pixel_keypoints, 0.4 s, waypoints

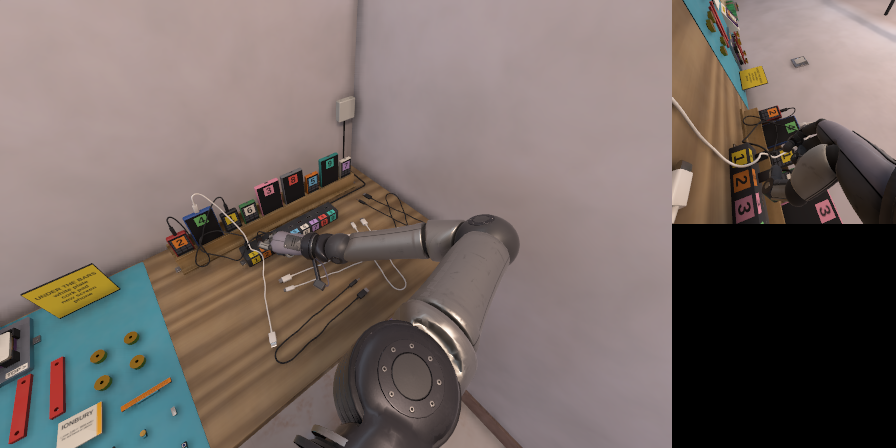R -168 69 712, -55 20 81, -82 -35 -46, 12, tips 14 22 91, 14 57 91, 5 37 62, -8 34 55. Base. Head -63 46. Camera 1493, 0 -69 -72

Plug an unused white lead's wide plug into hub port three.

R466510518442550467436539488t500500500i500500500m500500500r500500500
